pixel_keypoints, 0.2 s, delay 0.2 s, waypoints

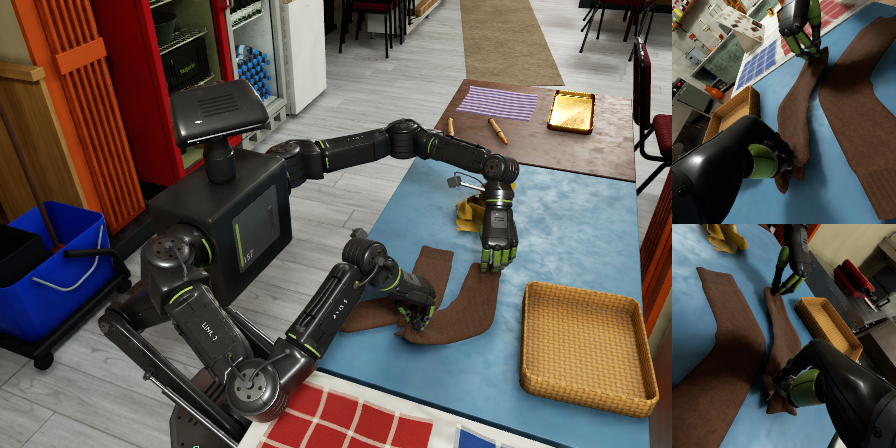R 156 192 1130, 3 81 58, 97 -17 19, 0, tips 13 43 123, 22 48 125, 5 51 126, -12 47 122, -28 49 110. L 347 95 1260, 2 82 57, 14 -57 81, 0, tips 14 -41 125, 21 -54 126, 2 -50 126, -12 -47 122, -27 -49 110. Base. Camera 1661, -3 -82 -58

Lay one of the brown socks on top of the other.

R570555502564624502573621502t509539475i495476486m500485492r500500500l500500500 L650484501644544501643552501t508453472i498526487m504514492r500499500l499499500 B500500500
